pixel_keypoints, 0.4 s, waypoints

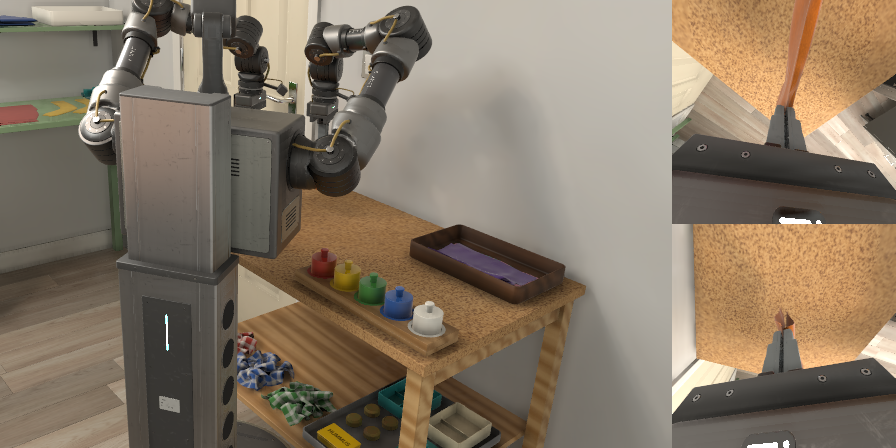R -36 -210 1844, -6 93 37, -26 34 -90, 2. L -235 -242 1891, -6 93 36, -27 33 -90, 2. Base. Camera 687, 6 -93 -36

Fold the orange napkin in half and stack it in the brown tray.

R488315501488379502484383499 L415303500413369498417365502 B500500500
